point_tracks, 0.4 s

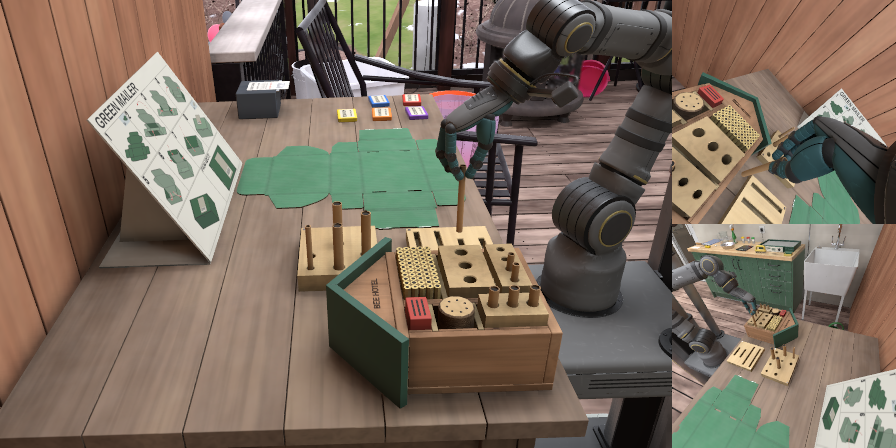R 174 -72 826, 3 87 49, -100 3 0, 2, tips 13 32 105, 18 46 105, 3 47 106. Base. Camera 1400, -3 -87 -49
0: (470.6, 83.2, 0.767)
1: (471.4, 169.7, 0.826)
2: (454.9, 170.2, 0.826)
3: (0.013, 0.032, 0.105)
4: (0.018, 0.046, 0.105)
5: (0.003, 0.047, 0.106)
base: (0.000, 0.000, 0.000)

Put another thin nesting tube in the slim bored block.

0: (524.3, 97.2, 0.713)
1: (520.3, 188.8, 0.772)
2: (504.5, 189.3, 0.772)
3: (0.013, 0.034, 0.104)
4: (0.017, 0.045, 0.105)
5: (0.003, 0.046, 0.105)
